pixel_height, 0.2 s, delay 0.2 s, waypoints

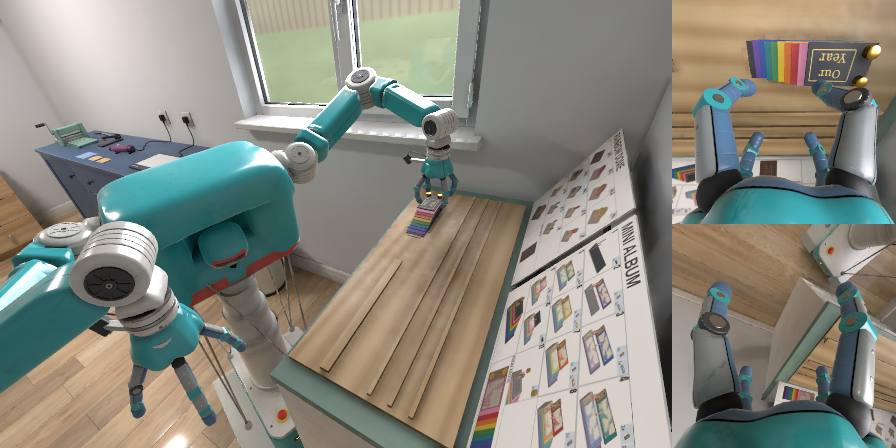R -258 403 253, -1 100 0, 80 1 60, 126, tips 0 -73 123, 72 0 123, 0 72 123, -72 0 123. L 232 487 816, 0 100 1, -20 -1 98, 79, tips 0 46 123, 46 0 123, 0 -46 123, -46 0 123. Base. Camera 611, -7 56 83, 99 13 0

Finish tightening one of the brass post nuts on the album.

R192374209500500499500 L435196125500500500501t500500500i500500500m500499500r500500500 B499500500
